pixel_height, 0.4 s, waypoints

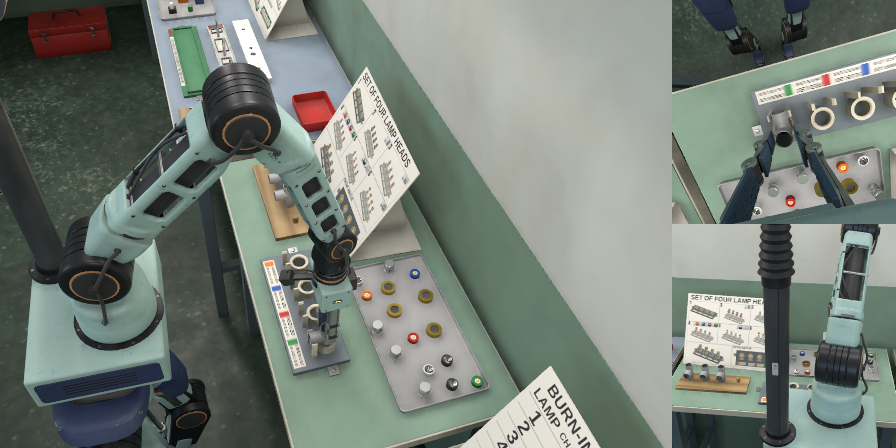R 21 1101 735, -1 100 0, -30 0 95, 35. Base. Camera 1182, 3 73 68, 100 -4 0

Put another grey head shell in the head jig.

R326326083500500500513
